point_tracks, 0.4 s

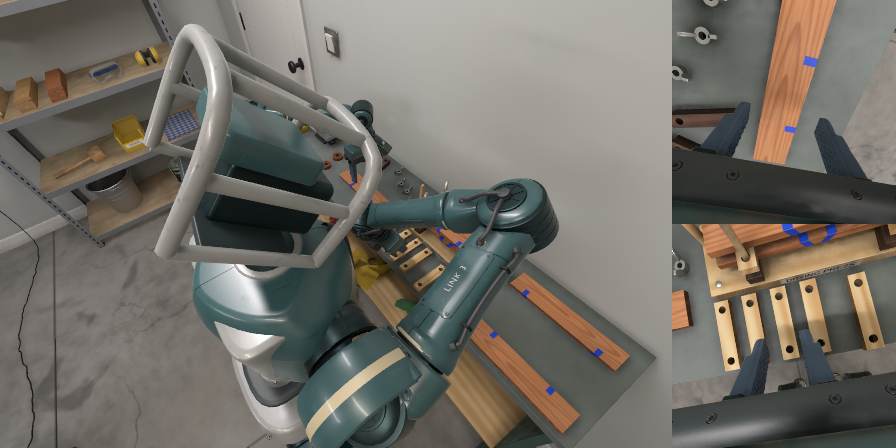R 163 51 828, 51 31 80, 54 61 -58, 34. L 93 -162 1000, 11 64 76, -84 47 -28, 70. Base. Camera 750, -11 -64 -76
0: (378.3, 228.9, 0.731)
1: (389.9, 235.8, 0.843)
2: (403.0, 248.9, 0.812)
10: (362.2, 141.2, 0.909)
11: (352.3, 178.6, 0.987)
12: (374.9, 166.7, 1.013)
base: (0.000, 0.000, 0.000)

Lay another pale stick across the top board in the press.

0: (378.4, 229.1, 0.731)
1: (389.8, 236.0, 0.843)
2: (403.0, 249.1, 0.812)
10: (360.4, 142.0, 0.918)
11: (350.7, 179.0, 0.997)
12: (373.2, 167.1, 1.022)
